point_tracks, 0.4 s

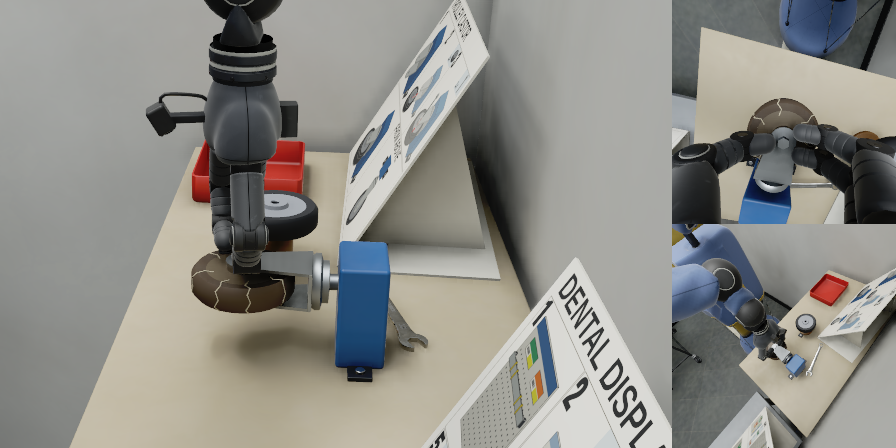R -90 31 928, -4 92 40, -17 -40 90, 19, tips 0 -21 158, 15 19 160, -15 20 160. Base. Camera 494, 4 -92 -39
0: (241.7, 136.6, 0.880)
1: (242.9, 264.2, 0.910)
2: (239.5, 247.0, 0.945)
3: (0.000, -0.021, 0.158)
4: (0.015, 0.019, 0.160)
5: (-0.015, 0.020, 0.160)
base: (0.000, 0.000, 0.000)

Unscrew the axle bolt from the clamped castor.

0: (241.6, 136.6, 0.880)
1: (242.3, 261.3, 0.916)
2: (239.9, 249.7, 0.939)
3: (0.000, -0.016, 0.159)
4: (0.015, 0.012, 0.160)
5: (-0.015, 0.012, 0.161)
